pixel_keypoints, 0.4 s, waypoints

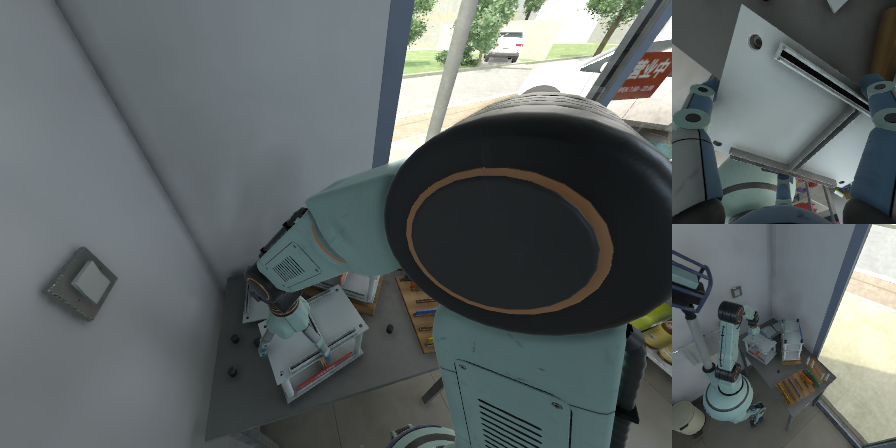R -100 277 554, 3 76 65, 86 -35 36, 142, tips 0 -78 146, 79 45 141, -82 46 139. Base. Camera 747, 0 -76 -65

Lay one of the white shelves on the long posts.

R451632513428694513488644510t500505501i474494508m525496508 B500500500
